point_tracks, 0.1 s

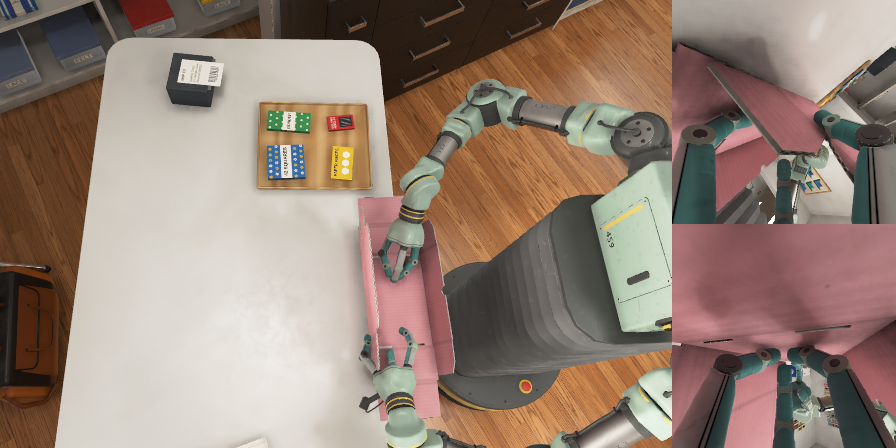R 146 127 1274, -22 93 31, 79 36 -50, 12, tips 0 -13 145, 12 6 146, -13 8 147. L 119 276 1178, -8 -62 78, -95 -18 -25, 76, tips 0 46 147, 39 -23 147, -39 -23 147. Base. Camera 2100, 8 -36 -93
0: (405.9, 229.7, 1.237)
1: (387.9, 271.1, 1.282)
2: (398.6, 276.2, 1.266)
3: (0.000, -0.013, 0.145)
4: (0.012, 0.006, 0.146)
5: (-0.013, 0.008, 0.147)
10: (395.4, 386.7, 1.084)
11: (367.0, 339.2, 1.166)
12: (405.1, 344.4, 1.190)
13: (0.000, 0.046, 0.147)
14: (0.039, -0.023, 0.147)
15: (-0.039, -0.023, 0.147)
base: (0.000, 0.000, 0.000)

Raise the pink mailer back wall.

0: (406.1, 230.4, 1.240)
1: (383.6, 269.1, 1.293)
2: (403.8, 279.0, 1.263)
3: (0.000, -0.035, 0.152)
4: (0.033, 0.011, 0.152)
10: (393.9, 387.0, 1.095)
11: (366.2, 339.9, 1.178)
12: (403.5, 345.0, 1.201)
13: (0.000, 0.044, 0.146)
14: (0.040, -0.023, 0.147)
15: (-0.040, -0.023, 0.146)
